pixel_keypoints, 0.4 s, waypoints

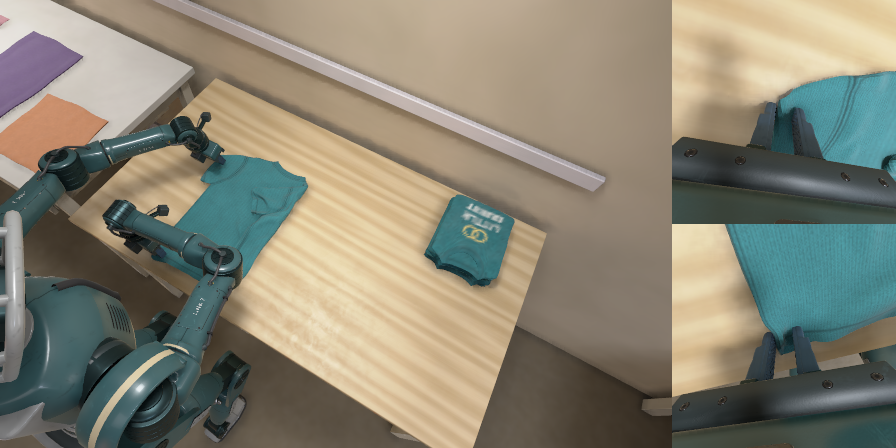R -519 79 1102, 2 49 87, 85 45 -27, 22. L -392 -215 1256, 16 22 96, 88 41 -24, 22. Base. Camera 1844, 3 -46 -89

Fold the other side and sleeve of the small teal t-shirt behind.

R307514499322539498329546501 L367382499388407501381403498 B499500500
